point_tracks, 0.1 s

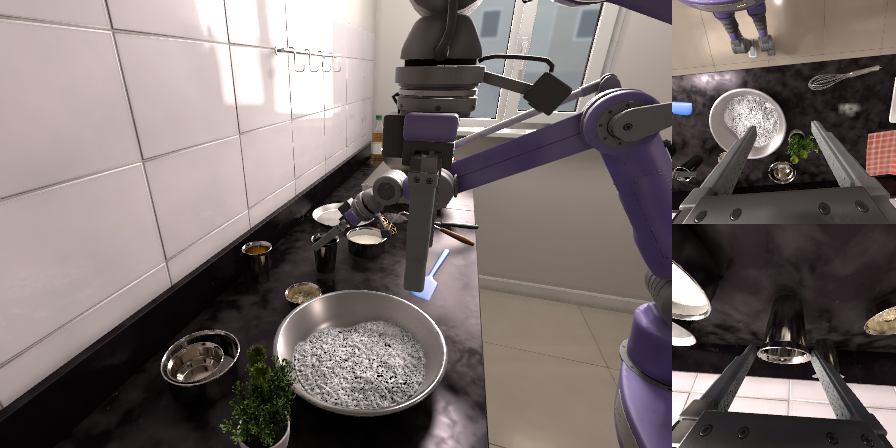R -29 40 924, -64 52 56, -42 37 -83, 80. L 84 30 348, 1 92 40, -32 38 -87, 80. Camera 499, -1 -92 -40
0: (354.8, 213.8, 0.856)
1: (332.3, 230.8, 0.965)
2: (315.4, 245.9, 0.882)
10: (431.9, 130.4, 0.300)
11: (412.9, 279.0, 0.304)
12: (424.4, 232.8, 0.391)

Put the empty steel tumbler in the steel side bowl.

0: (351.8, 214.8, 0.861)
1: (329.8, 231.5, 0.970)
2: (312.8, 246.6, 0.887)
10: (432.0, 130.4, 0.300)
11: (413.0, 279.1, 0.304)
12: (424.5, 232.9, 0.391)
